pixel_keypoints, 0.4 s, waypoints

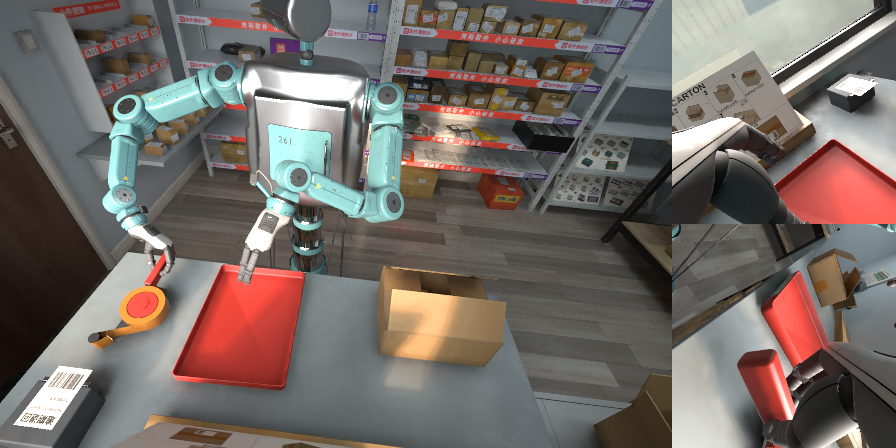R -524 132 913, -14 95 28, 98 18 -11, 17, tips 14 32 124, 21 63 125, 4 65 126. L -194 86 726, -33 70 64, 21 -61 77, 96, tips 15 9 124, 21 -102 125, 4 -103 126. Base. Camera 797, 6 -75 -66

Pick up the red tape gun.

R307476408305538411312540413t503518494i499487496m501492496 L426500500t499501500i500500500m500500500 B500500500
